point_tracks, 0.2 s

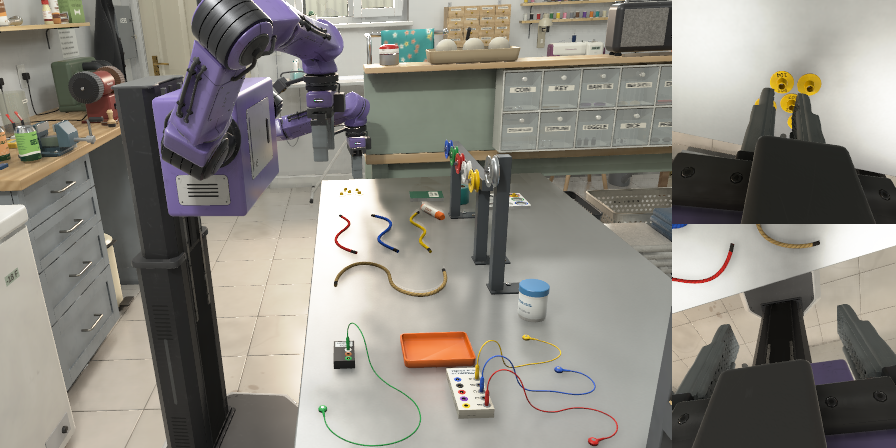R -24 -155 1198, 4 94 35, -11 35 -93, 94. L 67 -160 1830, 5 93 35, 9 35 -93, 19. Base. Camera 1348, -4 -94 -35
0: (320.7, 89.6, 1.156)
1: (327.0, 142.3, 1.251)
2: (319.7, 155.0, 1.145)
10: (354.7, 135.1, 1.787)
11: (357.0, 174.1, 1.811)
12: (355.5, 170.8, 1.848)
base: (0.000, 0.000, 0.000)

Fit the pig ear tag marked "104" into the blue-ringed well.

0: (320.8, 89.7, 1.156)
1: (327.1, 142.4, 1.251)
2: (319.9, 155.1, 1.145)
10: (354.7, 135.3, 1.789)
11: (356.5, 174.4, 1.813)
12: (355.0, 171.0, 1.850)
